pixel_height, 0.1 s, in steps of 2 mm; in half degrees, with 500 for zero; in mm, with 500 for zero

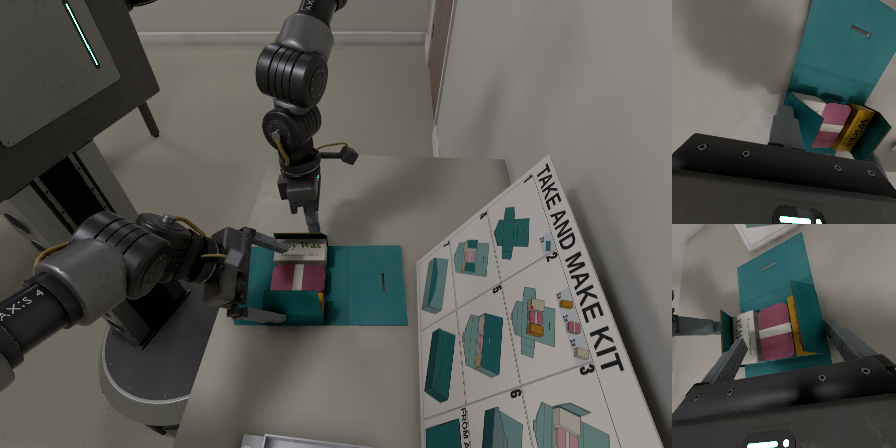R -123 555 373, 66 73 20, 0 27 -96, 110. L -69 566 501, 9 98 -19, 0 -19 -98, 0. Camera 1397, -4 74 67, 100 5 0

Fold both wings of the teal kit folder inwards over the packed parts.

R277278422498500500500 L312227420505500499500
